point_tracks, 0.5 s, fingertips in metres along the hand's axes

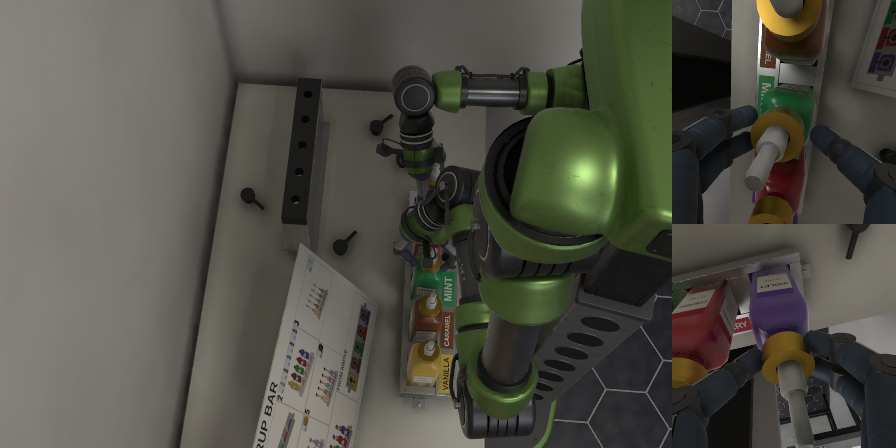R 190 -88 1534, 31 35 88, 18 -93 31, 30, tips 0 -23 144, 12 23 146, -12 25 146. L 175 69 1461, 16 55 82, -98 0 19, 41, tips 0 30 145, 12 -29 147, -12 -29 147. Base. Camera 1548, -1 -41 -91
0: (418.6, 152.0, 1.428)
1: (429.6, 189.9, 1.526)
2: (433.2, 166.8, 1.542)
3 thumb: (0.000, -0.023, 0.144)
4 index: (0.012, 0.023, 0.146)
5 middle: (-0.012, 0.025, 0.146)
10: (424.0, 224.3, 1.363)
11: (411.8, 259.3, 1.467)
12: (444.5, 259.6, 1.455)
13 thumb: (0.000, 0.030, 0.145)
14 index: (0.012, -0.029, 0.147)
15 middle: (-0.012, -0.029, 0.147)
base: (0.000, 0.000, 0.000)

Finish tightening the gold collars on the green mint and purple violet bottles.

0: (424.4, 135.5, 1.442)
1: (423.4, 180.1, 1.534)
2: (439.4, 173.9, 1.535)
3 thumb: (0.000, 0.001, 0.134)
4 index: (0.012, 0.004, 0.139)
5 middle: (-0.012, 0.002, 0.138)
10: (419.9, 230.9, 1.359)
11: (414.0, 268.0, 1.460)
12: (442.7, 252.3, 1.462)
14 index: (0.012, -0.028, 0.147)
15 middle: (-0.012, -0.030, 0.147)
